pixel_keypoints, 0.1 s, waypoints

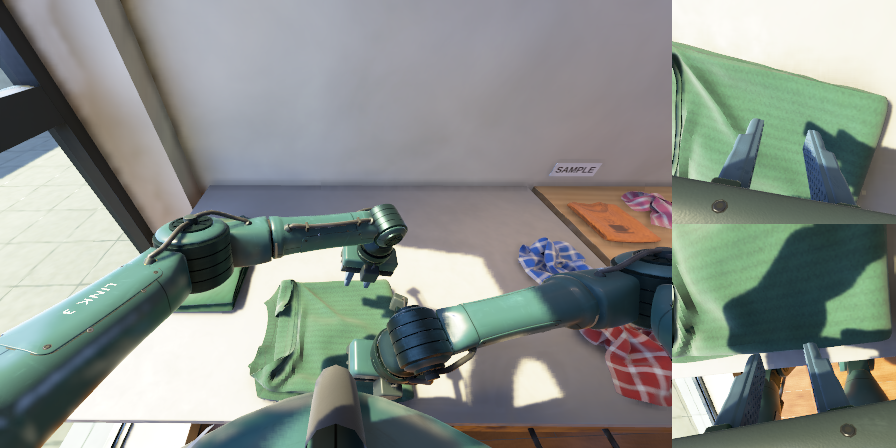R 55 272 460, -21 65 73, 98 16 14, 36. L 51 137 615, -18 65 74, 98 13 13, 36. Base. Head 0 41. Camera 1404, 0 -75 -66

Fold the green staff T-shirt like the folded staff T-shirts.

R568704499526727502553729501 L545546501539589501517585499 B500500500 E500504
